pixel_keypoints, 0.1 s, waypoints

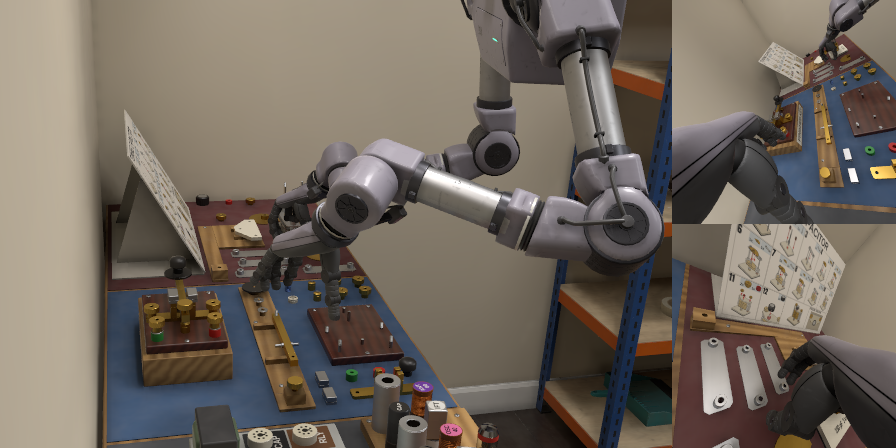R -104 30 1847, -9 93 36, -85 -26 46, 44, tips 15 17 124, 23 76 125, 5 76 125, -11 40 66, -27 38 59. L -42 104 1201, -8 92 38, 66 33 -67, 96, tips 15 12 123, 26 -105 124, 5 -106 125, -16 -106 122, -40 -102 103. Base. Camera 721, 5 -94 -34

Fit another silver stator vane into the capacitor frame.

R456443501463524502442514500t500500500i500499500m500499500r500500499l500500500 L476491500497629500446582500 B500500500
